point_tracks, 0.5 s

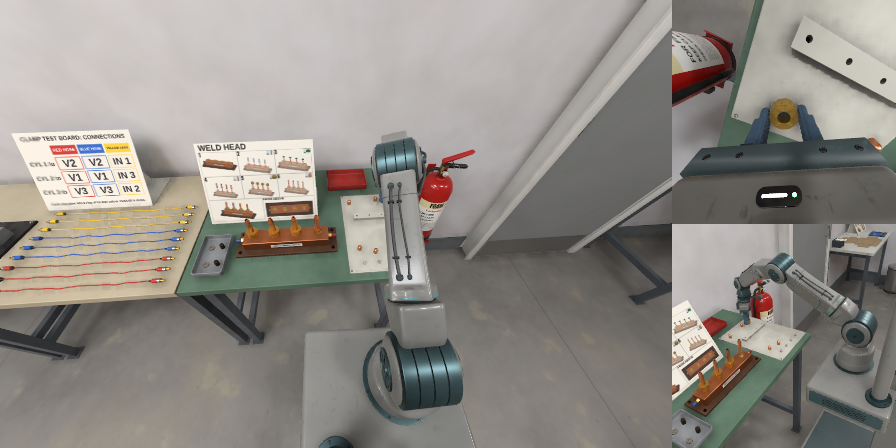R 214 -112 961, 0 65 76, -83 43 -36, 38. Base. Head -2 50. Camera 678, 0 -65 -76
0: (390.0, 174.1, 0.870)
1: (389.7, 194.3, 0.972)
2: (379.7, 199.4, 0.951)
base: (0.000, 0.000, 0.000)
head: (-0.043, 0.866)

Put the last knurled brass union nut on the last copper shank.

0: (390.3, 165.8, 0.833)
1: (386.5, 189.3, 0.929)
2: (383.1, 191.3, 0.921)
head: (-0.041, 0.866)
